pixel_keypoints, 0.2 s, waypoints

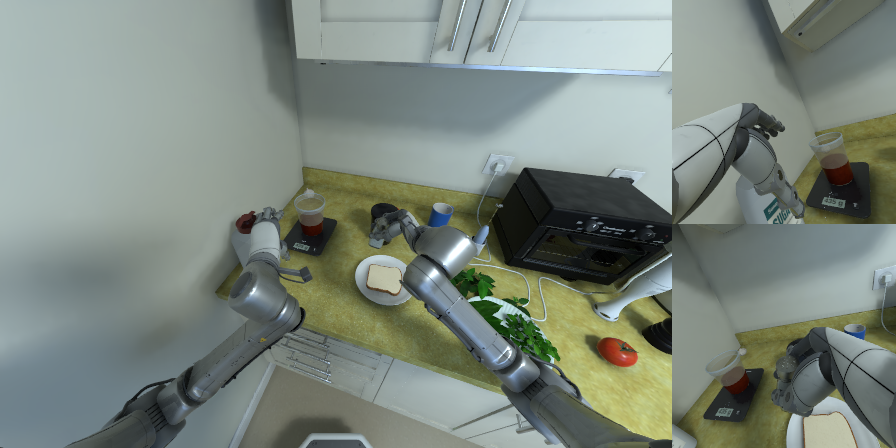R 111 16 625, -66 23 71, 45 -63 63, 19, tips 15 30 133, 25 60 134, 7 71 134, -11 72 130. L -143 30 610, 6 6 100, 28 96 -8, 104, tips 9 10 133, 25 -112 135, 6 -113 135, -11 -113 131. Base. Head 0 41. Camera 654, 0 -75 -66

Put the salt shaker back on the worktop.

R584496490540515492544507480t490527491i499495498m500485493r501495499 L430514501453548501441483501t500500500i500500500m500500500 B501501500
